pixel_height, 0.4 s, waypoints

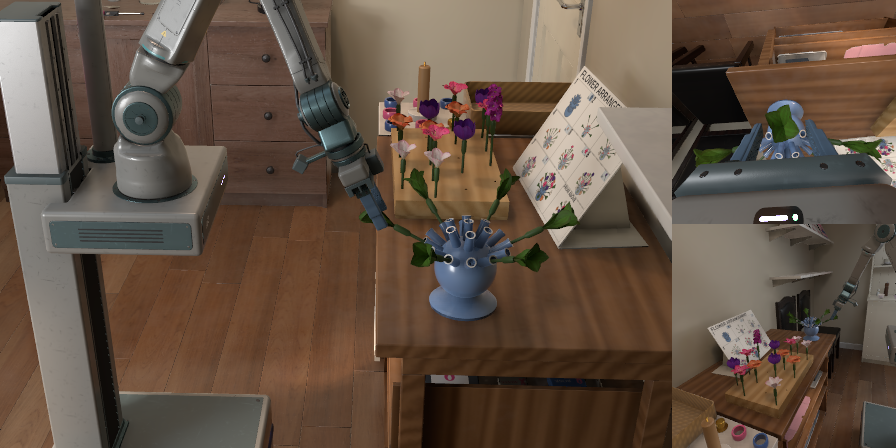R 77 706 1438, 44 90 -2, 3 1 100, 61. Base. Camera 889, 0 45 89, 100 0 0

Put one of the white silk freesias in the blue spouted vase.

R362192221500499500500 B500500500
